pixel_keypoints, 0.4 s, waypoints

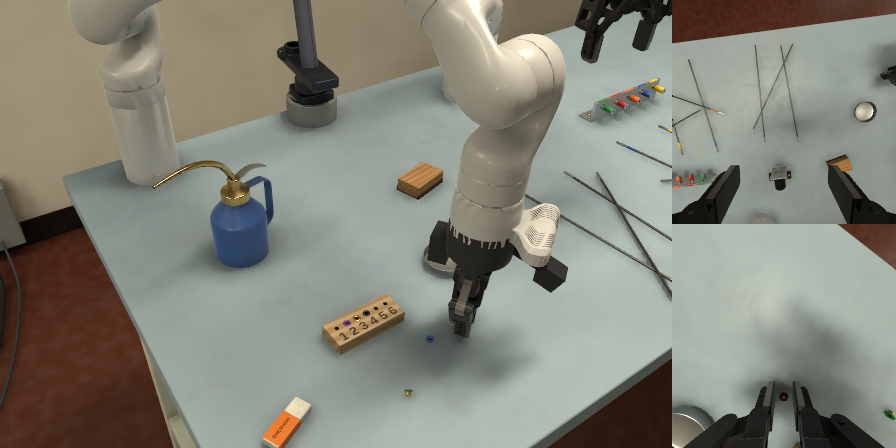R 160 111 742, 0 78 62, -41 57 -71, 19. L 373 -236 797, 0 78 62, -90 27 -34, 85. Camera 577, 0 -78 -62

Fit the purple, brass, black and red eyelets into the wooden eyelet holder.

R641524503631622498625646508 L806114500
